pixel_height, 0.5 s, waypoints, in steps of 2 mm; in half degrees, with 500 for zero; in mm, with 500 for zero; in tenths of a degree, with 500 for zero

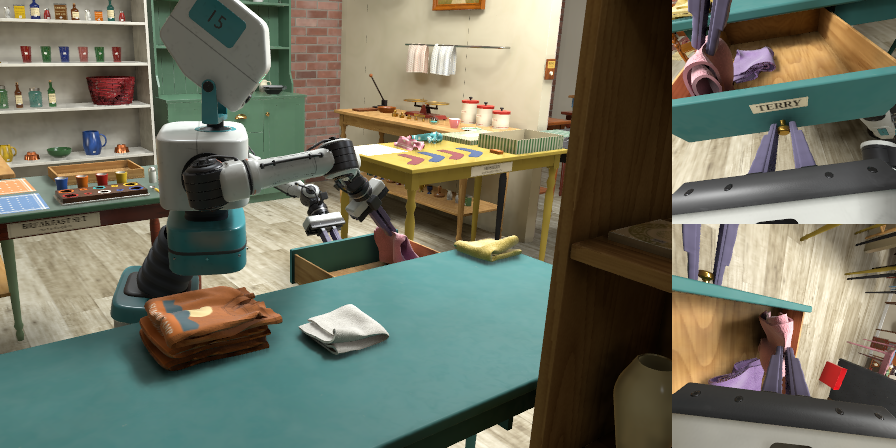R 175 562 1806, 53 76 36, 63 -64 43, 6. L 32 675 1844, 42 64 -64, -83 -1 -55, 21. Base. Camera 1350, 1 29 96, 100 -2 0

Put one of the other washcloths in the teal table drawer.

R367251366501500499498 L341259337500499500479 B500500500
